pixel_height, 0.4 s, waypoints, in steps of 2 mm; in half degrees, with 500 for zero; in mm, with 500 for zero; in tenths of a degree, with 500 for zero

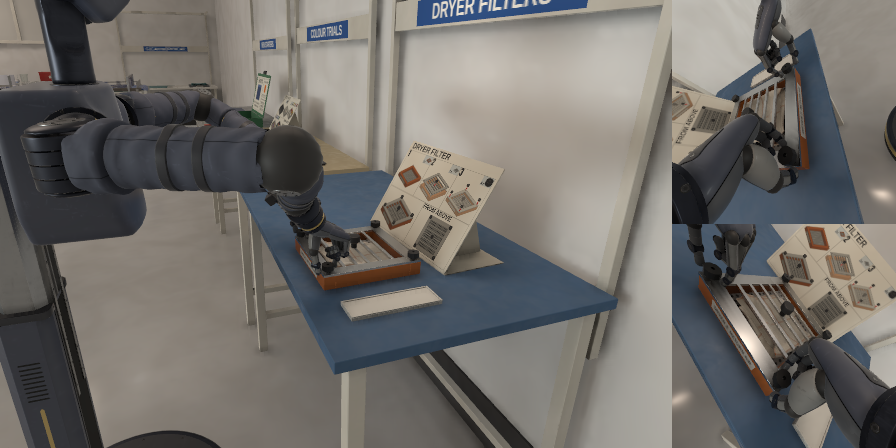R -20 469 952, 0 100 -1, 69 0 72, 22, tips 16 21 124, 15 73 125, 6 43 73, -10 40 64, -21 39 59. L -97 469 1170, 0 100 1, -67 -1 74, 22, tips 16 -21 124, 15 -72 125, 6 -43 73, -10 -40 62, -21 -39 57. Base. Camera 1388, 0 36 93, 100 0 0

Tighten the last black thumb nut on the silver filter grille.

R326264460501458501500t500500500i500500500m500500502r500501501l500500501 L300230460499459500501t500500500i500500500m500500502r500500504l500500502
